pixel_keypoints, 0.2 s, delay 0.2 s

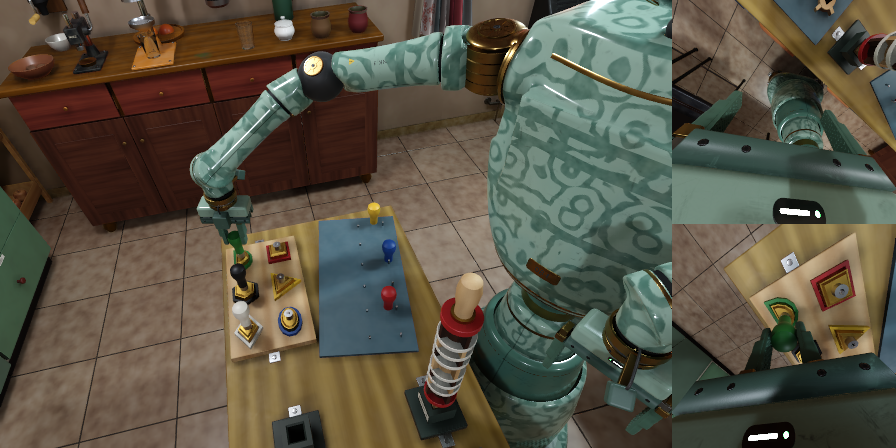R -244 35 989, 5 71 70, 100 0 -7, 32. L 358 233 574, 3 72 69, -63 -52 58, 110. Base. Camera 810, -6 -71 -70

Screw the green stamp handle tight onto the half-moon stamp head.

R387466501387521502413521500 L791680500 B500500500
